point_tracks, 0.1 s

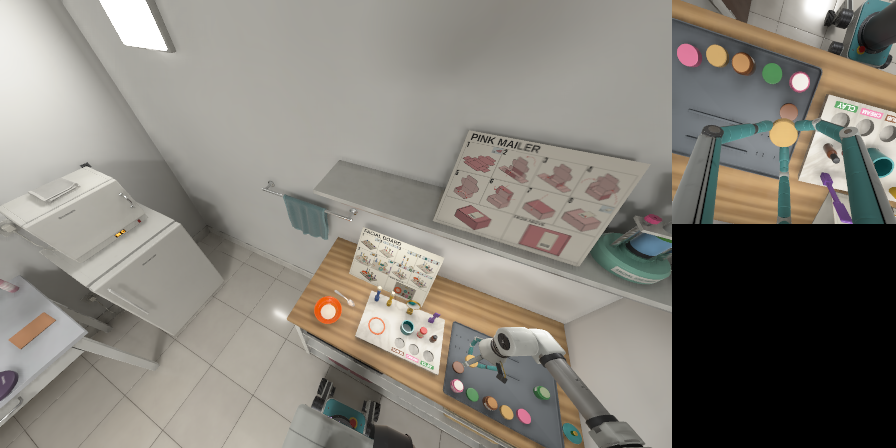R 547 549 900, 1 66 75, -77 -47 42, 37, tips 0 -25 199, 21 12 200, -22 13 200. Base. Camera 1164, -1 -67 -74
0: (486.2, 353.0, 0.810)
1: (478.7, 365.0, 0.887)
2: (464.0, 354.6, 0.912)
3: (0.000, -0.025, 0.199)
4: (0.021, 0.012, 0.200)
5: (-0.022, 0.013, 0.200)
base: (0.000, 0.000, 0.000)

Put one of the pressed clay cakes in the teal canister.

0: (468.3, 339.7, 0.826)
1: (460.7, 350.5, 0.909)
2: (449.9, 345.0, 0.923)
3: (0.000, -0.017, 0.197)
4: (0.010, 0.006, 0.196)
5: (-0.011, 0.006, 0.196)
